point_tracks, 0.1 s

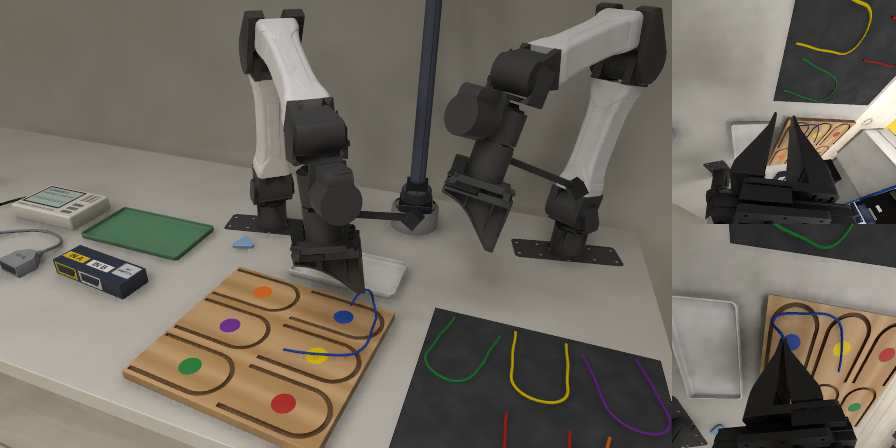R 38 96 755, 11 91 40, -6 41 -91, 1. L 237 28 748, -26 92 29, -31 21 -93, 20. Camera 522, 0 -87 -49
0: (351.6, 214.0, 0.707)
1: (359.4, 281.7, 0.765)
2: (359.2, 288.9, 0.745)
10: (518.8, 166.8, 0.713)
11: (489.6, 244.8, 0.730)
12: (490.1, 238.5, 0.766)

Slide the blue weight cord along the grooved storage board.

0: (346.1, 222.9, 0.715)
1: (353.5, 288.0, 0.776)
2: (352.8, 295.2, 0.758)
10: (499.2, 169.6, 0.718)
11: (469.8, 246.7, 0.736)
12: (471.2, 240.3, 0.772)
